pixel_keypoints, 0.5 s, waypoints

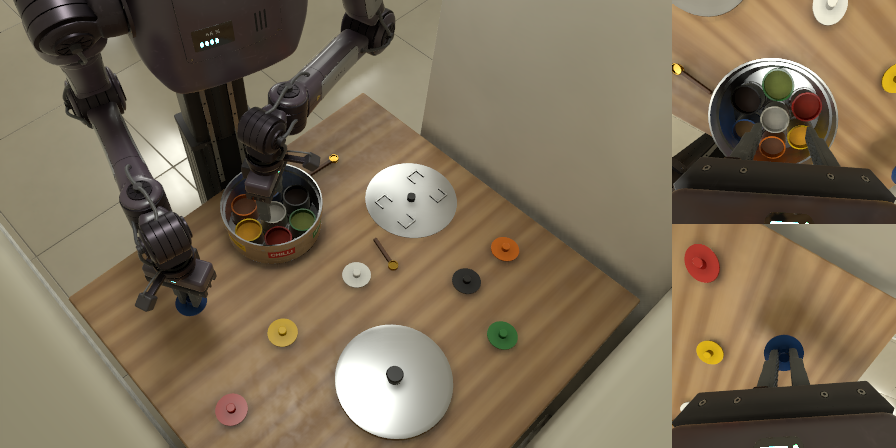R -266 135 1177, 0 55 84, -95 -25 16, 15. L -129 -46 1280, -1 55 84, -27 81 -53, 62. Base. Camera 2016, 0 -55 -84

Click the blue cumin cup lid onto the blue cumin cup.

R380458552394510552384514545 L525475465519555467526502469
